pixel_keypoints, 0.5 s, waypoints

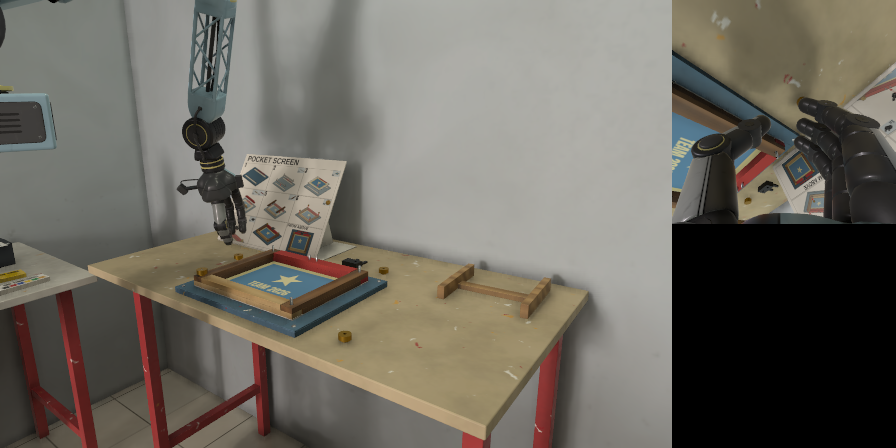R -286 20 1305, 13 90 42, -4 -42 91, 35, tips 0 -30 176, 30 27 178, 0 28 178, -30 27 178. Camera 433, -2 -97 -25

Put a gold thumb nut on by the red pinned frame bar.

R394446550397512538401505533t500500500i500499500m500500500r500500500
